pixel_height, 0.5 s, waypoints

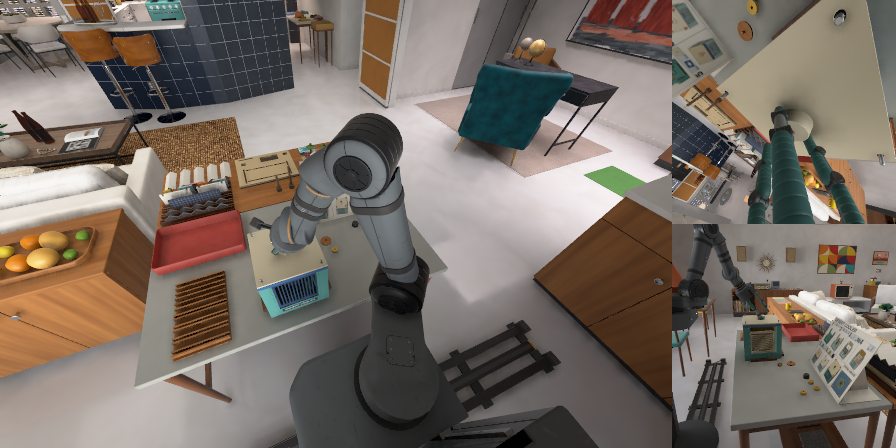R -174 621 490, -32 81 50, 42 59 -69, 61. Base. Camera 875, 0 74 67, 100 0 0

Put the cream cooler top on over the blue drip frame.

R282241251499500500513 B500500500
